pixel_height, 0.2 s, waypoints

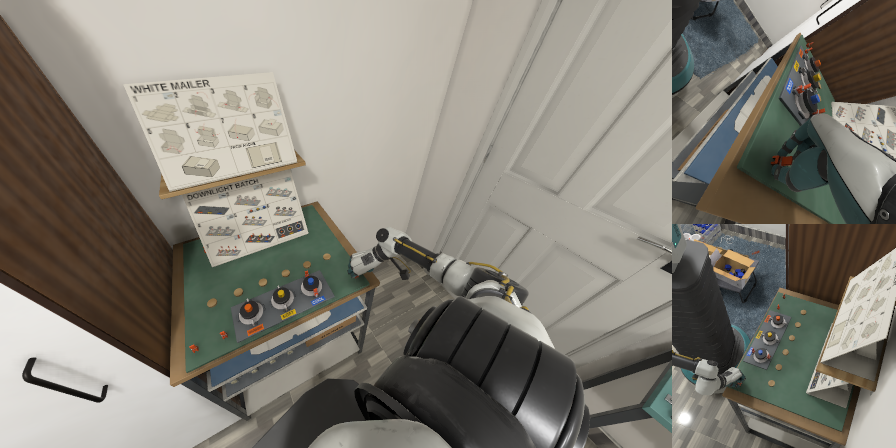R 79 724 510, -18 94 30, -92 -5 -40, 2, tips 15 35 125, 16 60 126, 7 44 74, -10 40 66, -22 39 59. Base. Head -43 42. Camera 753, 0 67 74, 100 0 0

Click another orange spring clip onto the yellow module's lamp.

R356273029500500500498t503525489i504476489m500500497r500500497l501500497 B500500500
